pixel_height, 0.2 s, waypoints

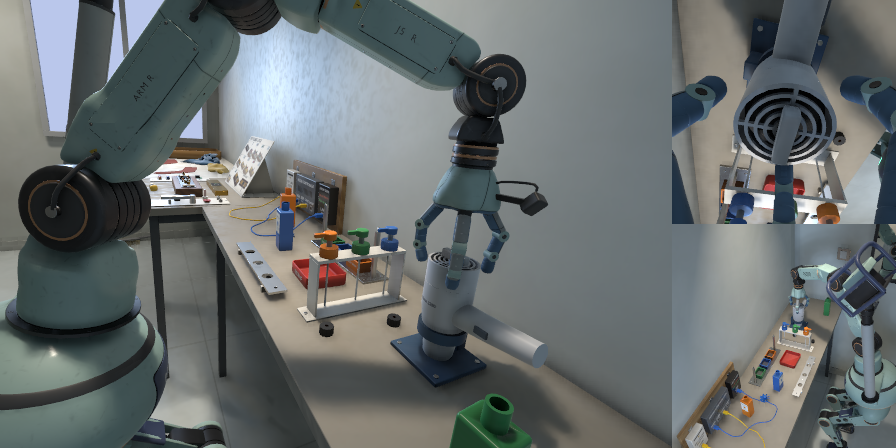R 195 187 475, 0 100 -1, -98 0 -17, 96, tips 0 -56 146, 48 28 147, -48 28 147. Base. Camera 351, 2 28 96, 100 -8 0

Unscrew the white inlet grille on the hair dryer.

R452266160500501500501t500499500i500500500m500500500
